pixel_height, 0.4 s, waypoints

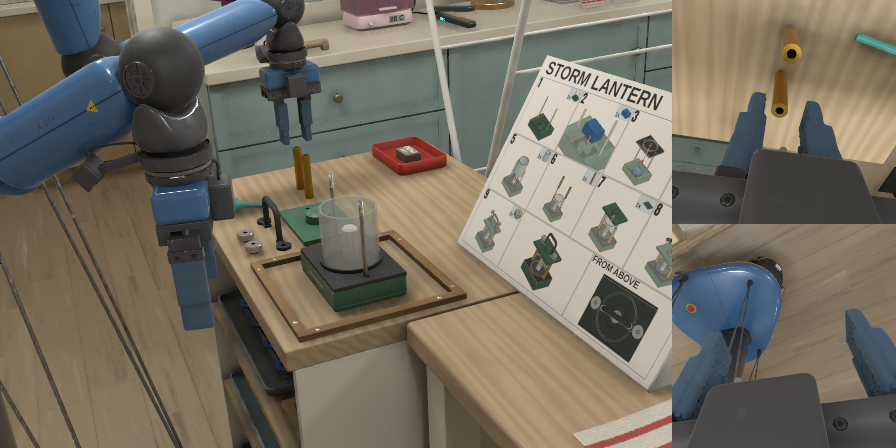R -165 379 721, 1 100 0, 10 0 -99, 94. L -106 432 1389, 0 100 0, -94 0 -35, 30. Base. Camera 539, -3 40 92, 100 8 0

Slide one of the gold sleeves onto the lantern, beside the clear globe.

R200290160 L298166044501500500500 B500500500
